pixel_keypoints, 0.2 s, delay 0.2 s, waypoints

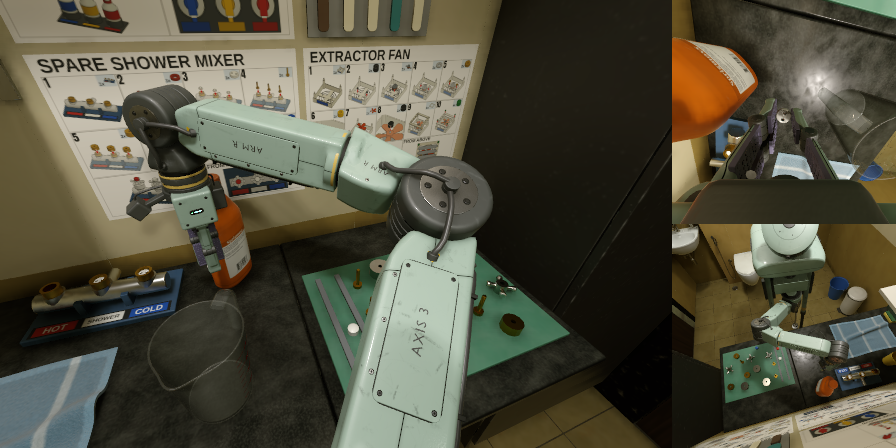R -222 61 520, 1 83 56, 51 48 -71, 18. Base. Head -13 34. Camera 488, 0 -82 -57

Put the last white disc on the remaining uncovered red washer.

R287472478314552478316568485 B499500500 E501500
